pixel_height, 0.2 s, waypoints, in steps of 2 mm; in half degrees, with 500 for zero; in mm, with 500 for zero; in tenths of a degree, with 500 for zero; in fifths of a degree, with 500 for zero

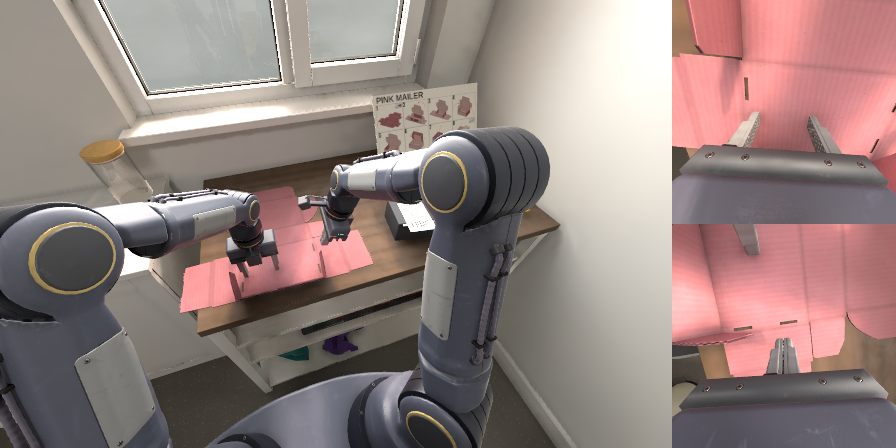R -31 552 454, -28 96 5, -24 -12 96, 0. L -200 581 379, 0 100 0, 96 0 28, 69. Base. Head -18 47. Camera 1356, 0 73 68, 100 0 0

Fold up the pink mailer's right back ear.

R330229399498499484505 L261269384499500501501 B500500500 E501500
